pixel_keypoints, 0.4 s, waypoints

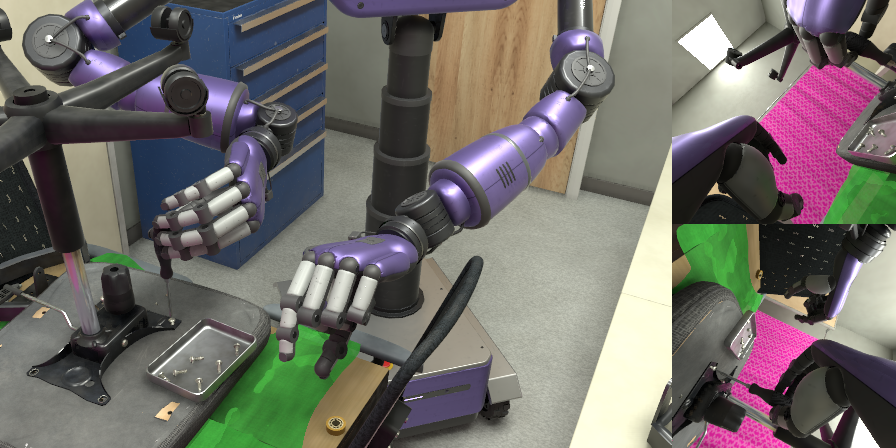R -290 24 1275, -84 43 -33, 51 41 -76, 26, tips 26 56 218, 37 107 219, 7 108 219, -21 102 213, -48 106 191. L -43 200 1134, -34 91 -24, 52 40 76, 45, tips 27 -33 218, 27 -132 220, 11 -76 130, -17 -70 116, -37 -68 104. Camera 1605, 2 -86 -52

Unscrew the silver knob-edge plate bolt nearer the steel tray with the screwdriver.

R396479498331515496336527505t503528492i498483495m500491496r500500500 L498585500t500500500i500500500m500500500r500499500l500500500
